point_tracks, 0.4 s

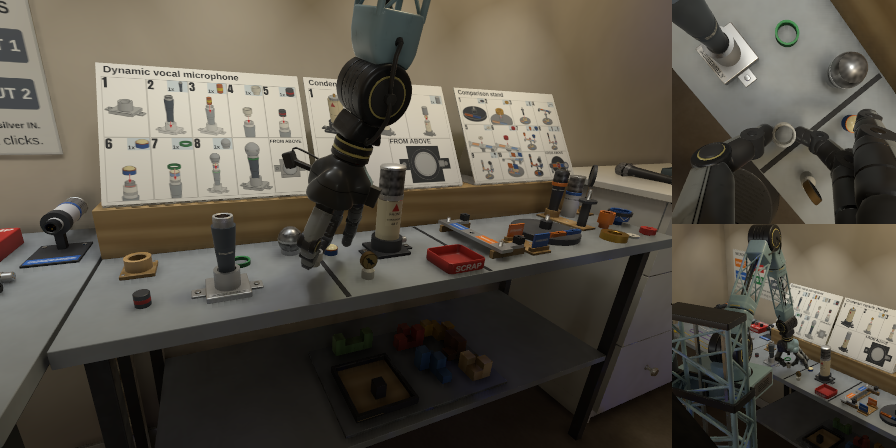R -35 47 587, -31 84 45, 34 -34 88, 23, tips 0 -25 175, 30 101 175, 0 22 177, -30 96 176. Camera 293, 3 -94 -33
0: (336.3, 189.6, 0.534)
1: (309.8, 255.2, 0.569)
2: (319.5, 245.2, 0.606)
3: (0.000, -0.025, 0.175)
4: (0.030, 0.101, 0.175)
5: (0.000, 0.022, 0.177)
6: (-0.030, 0.096, 0.176)

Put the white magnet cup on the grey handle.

0: (333.4, 185.5, 0.531)
1: (308.6, 250.2, 0.571)
2: (314.8, 243.7, 0.596)
3: (0.000, 0.001, 0.164)
4: (0.030, 0.108, 0.170)
5: (0.000, -0.016, 0.159)
6: (-0.030, 0.095, 0.177)
